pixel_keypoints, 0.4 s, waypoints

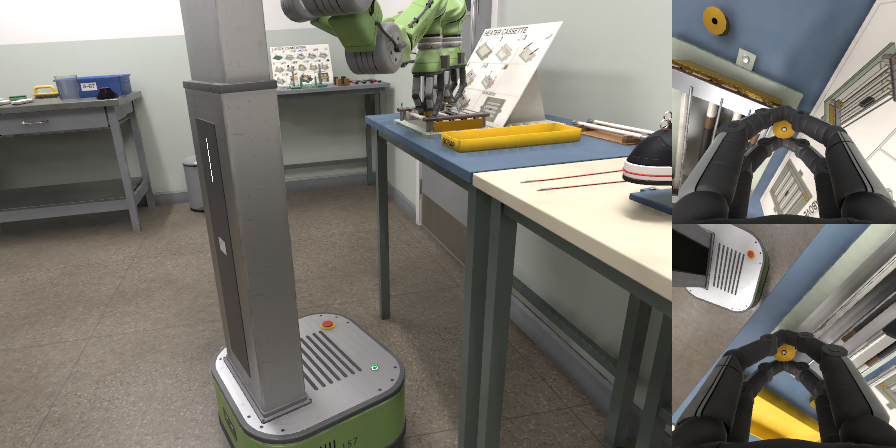R 242 -297 1236, 5 94 35, 59 -31 74, 0, tips 19 -2 145, 18 4 146, -18 2 145, -18 -4 145. L 355 -391 1472, 6 94 35, 84 -23 49, 0, tips 19 3 146, 18 -3 144, -18 -3 145, -18 3 144. Base. Camera 1055, -6 -94 -35

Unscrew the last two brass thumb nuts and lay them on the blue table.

R591257500593330499588328501t499512493i500479488m500481489r500520489 L613250500611310503613311497t499485492i500519490m500521488r500482490
